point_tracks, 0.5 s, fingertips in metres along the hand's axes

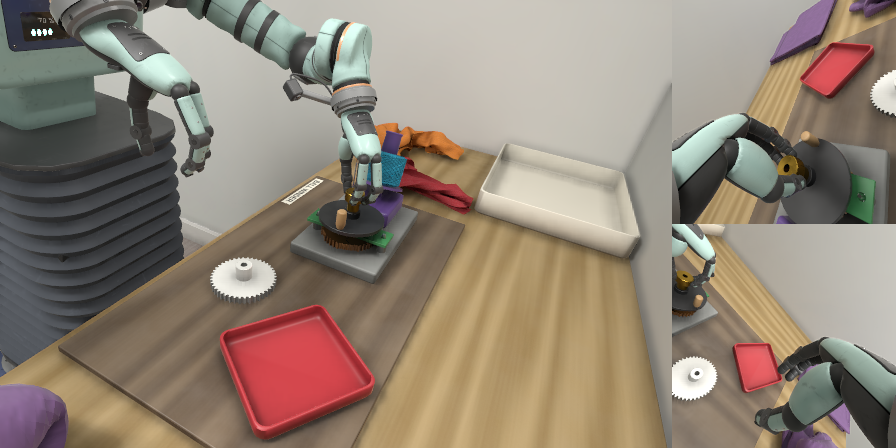R -160 -68 399, -12 85 52, 89 32 -32, 47, tips 13 10 105, 18 69 105, 3 69 105. L 26 -44 602, -11 84 52, -47 -51 72, 19, tips 12 -21 104, 19 -52 105, 3 -55 105. Base. Camera 1141, 11 -85 -52
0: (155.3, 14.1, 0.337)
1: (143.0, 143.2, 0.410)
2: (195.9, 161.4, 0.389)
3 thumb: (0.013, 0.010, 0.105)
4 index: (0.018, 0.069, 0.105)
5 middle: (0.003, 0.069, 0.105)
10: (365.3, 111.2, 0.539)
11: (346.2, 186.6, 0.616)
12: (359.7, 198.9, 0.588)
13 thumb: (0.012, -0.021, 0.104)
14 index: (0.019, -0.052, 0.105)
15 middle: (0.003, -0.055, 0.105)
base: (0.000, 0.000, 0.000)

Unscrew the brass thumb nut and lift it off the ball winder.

0: (155.5, 14.1, 0.337)
1: (143.1, 143.2, 0.410)
2: (196.0, 161.4, 0.389)
4 index: (0.018, 0.069, 0.106)
5 middle: (0.003, 0.070, 0.105)
10: (366.0, 110.8, 0.539)
11: (348.0, 189.1, 0.608)
12: (358.8, 196.1, 0.593)
13 thumb: (0.015, -0.036, 0.100)
14 index: (0.018, -0.042, 0.102)
15 middle: (0.003, -0.049, 0.103)
